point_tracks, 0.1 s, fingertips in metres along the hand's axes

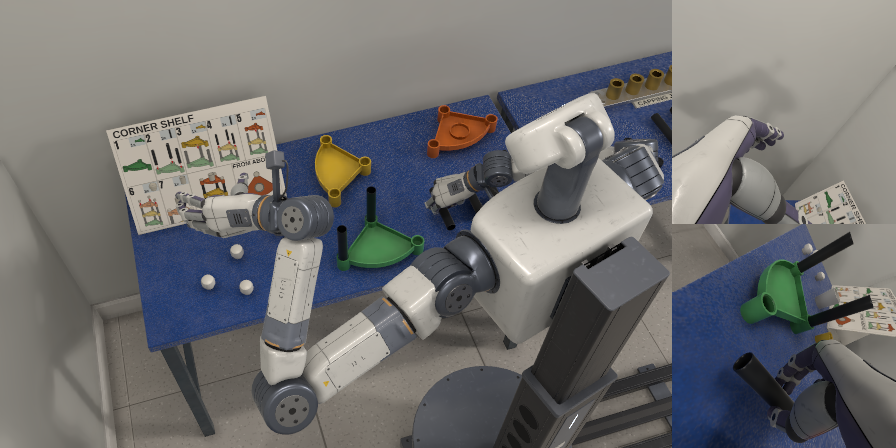R 285 -46 1974, -8 27 96, -96 22 -15, 19, tips 15 28 124, 23 62 126, 7 63 125, -10 40 60, -21 40 55. L -219 -63 1306, -37 -39 84, 91 -34 24, 96, tips 15 12 123, 21 -106 124, 4 -106 125, -13 -107 122, -28 -104 102. Base. Camera 1632, -3 -58 -81
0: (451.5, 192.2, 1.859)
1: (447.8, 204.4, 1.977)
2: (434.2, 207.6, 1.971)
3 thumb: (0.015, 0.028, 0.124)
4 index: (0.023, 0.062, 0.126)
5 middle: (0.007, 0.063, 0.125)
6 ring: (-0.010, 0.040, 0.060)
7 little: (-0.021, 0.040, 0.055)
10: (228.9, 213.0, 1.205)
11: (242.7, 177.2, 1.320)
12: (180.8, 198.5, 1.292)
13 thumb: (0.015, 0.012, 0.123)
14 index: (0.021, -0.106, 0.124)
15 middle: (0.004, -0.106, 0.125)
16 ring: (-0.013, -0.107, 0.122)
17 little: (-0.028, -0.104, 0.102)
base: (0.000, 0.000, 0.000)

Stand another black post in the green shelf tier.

0: (451.1, 180.4, 1.837)
1: (444.6, 200.2, 1.949)
2: (435.6, 201.3, 1.945)
3 thumb: (0.017, 0.049, 0.117)
4 index: (0.022, 0.051, 0.122)
5 middle: (0.006, 0.053, 0.122)
6 ring: (-0.010, 0.040, 0.058)
7 little: (-0.021, 0.040, 0.054)
